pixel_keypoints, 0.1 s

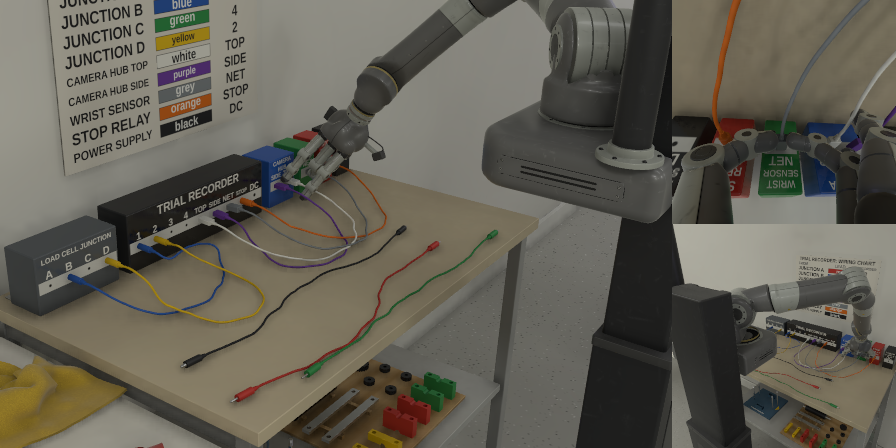R -38 -116 2051, -49 68 55, -51 29 -81, 9, tips 0 -19 159, 30 95 176, 0 13 161, -30 95 176. Base. Camera 761, 3 -92 -40

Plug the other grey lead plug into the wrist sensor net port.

R504365502481420500476424504t500516490i500500500m500474483r500501500 B500500500
